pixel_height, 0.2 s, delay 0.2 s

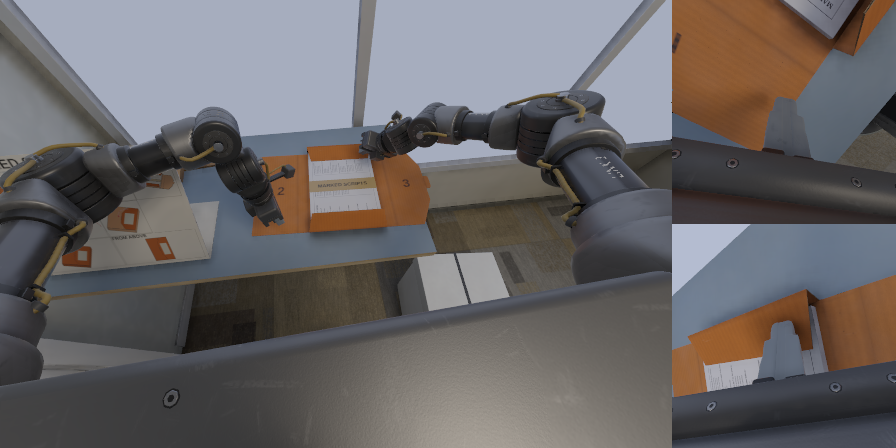R 91 592 640, -42 73 54, 89 45 8, 0. L -154 574 355, 16 99 6, 42 -2 -91, 0. Base. Camera 625, 0 86 51, 100 0 0

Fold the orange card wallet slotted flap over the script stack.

R362151023499500499501 L272233024483528516500 B500500500
